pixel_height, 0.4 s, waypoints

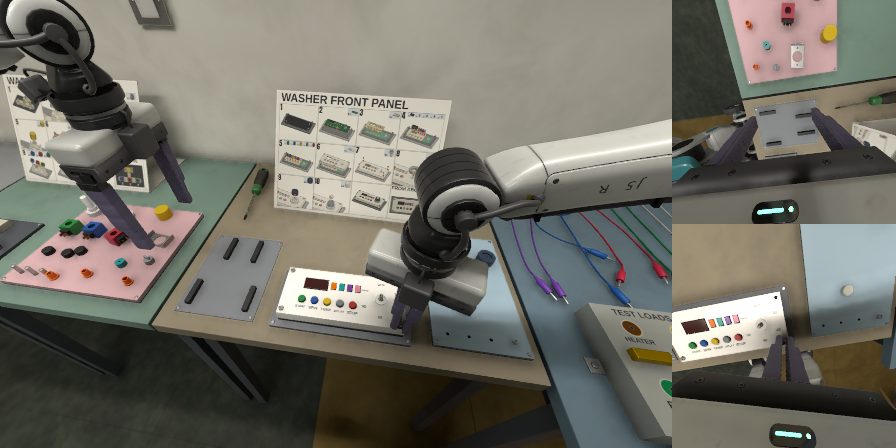R 105 403 186, 0 100 -1, 89 0 -45, 7. L -289 304 323, 0 100 0, 14 0 99, 101. Base. Camera 452, 0 70 71, 100 0 0

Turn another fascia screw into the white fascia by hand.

R402320048500601500493 L164216148 B500500500
